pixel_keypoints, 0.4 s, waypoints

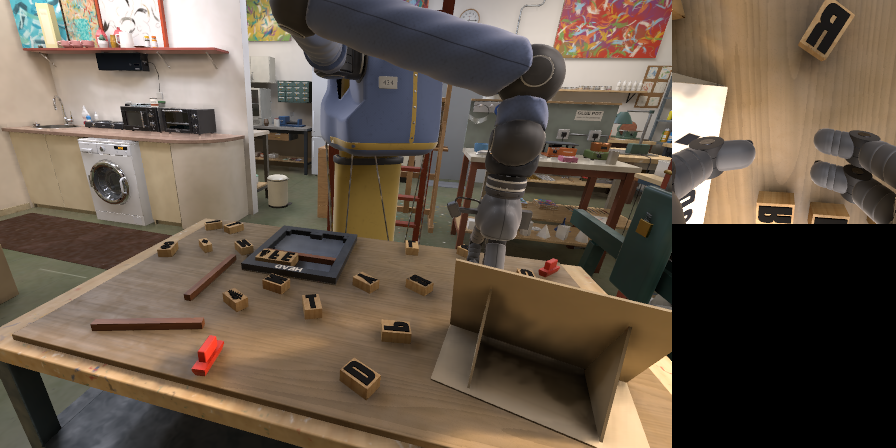R 275 113 607, -4 93 37, 31 -34 89, 47, tips 0 -36 159, 15 34 160, -15 34 160. Base. Camera 1266, 3 -93 -36

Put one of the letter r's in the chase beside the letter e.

R715527458702634453693601466t500500500i500500500m500500500 B500500500
